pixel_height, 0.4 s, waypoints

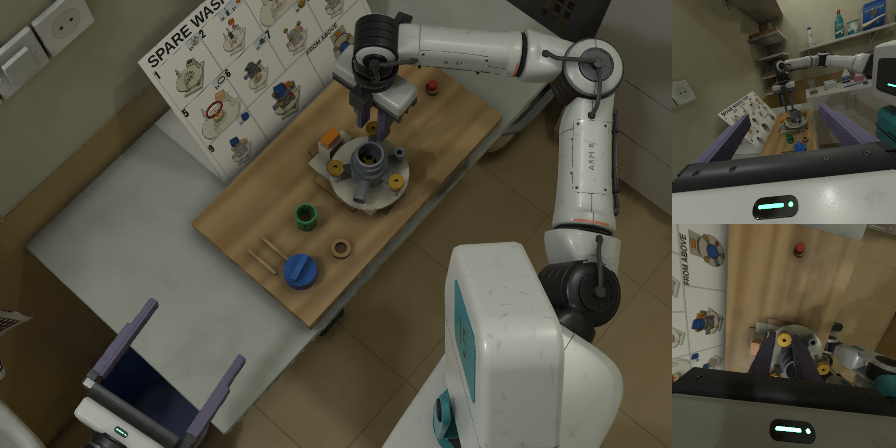R 31 1353 691, 0 100 0, 78 0 -62, 31. L -215 1165 287, 52 7 85, 84 9 -53, 128. Camera 1493, -2 93 36, 100 2 0

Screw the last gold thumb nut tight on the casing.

R372125139500398501500 L192336328500500500500
